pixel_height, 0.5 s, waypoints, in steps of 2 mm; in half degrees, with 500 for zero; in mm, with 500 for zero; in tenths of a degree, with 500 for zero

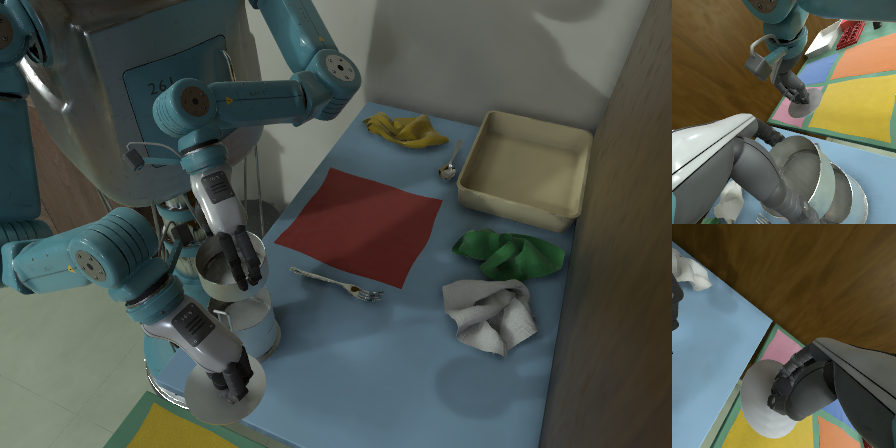R -144 600 335, 0 100 0, 82 0 -57, 16, tips 15 30 124, 20 63 125, 4 60 125. L -159 568 511, 0 100 -5, -58 4 81, 96, tips 15 13 122, 21 -101 126, 4 -100 126. Base. Camera 1582, 0 70 72, 100 0 0

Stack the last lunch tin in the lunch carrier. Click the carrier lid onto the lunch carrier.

R223378491500500500485t501517495i500489496m500495498 L228263502492500499488t500480504i500504501m500509501 B500500500
